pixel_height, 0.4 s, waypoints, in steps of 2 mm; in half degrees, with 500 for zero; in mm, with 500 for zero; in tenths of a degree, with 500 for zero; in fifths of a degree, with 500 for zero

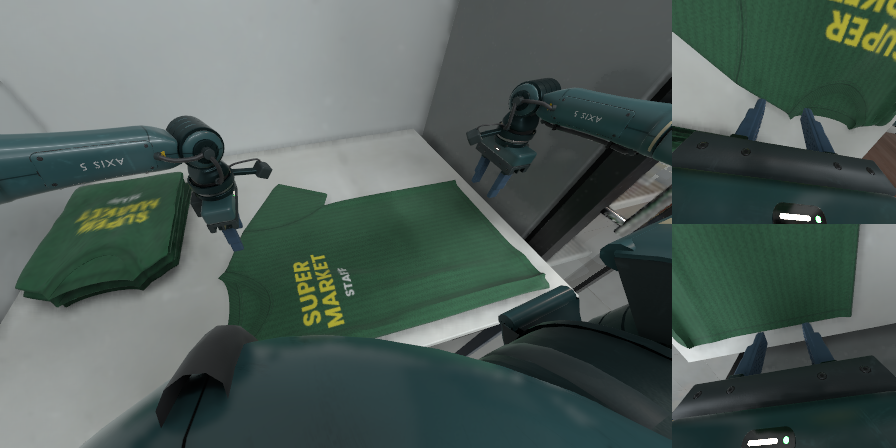R 372 401 491, 0 100 0, -27 0 96, 50. L -205 400 331, -1 100 0, 27 0 -96, 50. Base. Head -22 48. Camera 1301, 0 74 67, 100 0 0

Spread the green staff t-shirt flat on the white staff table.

R469200415500502500500 L246245415500502500500 B500500500
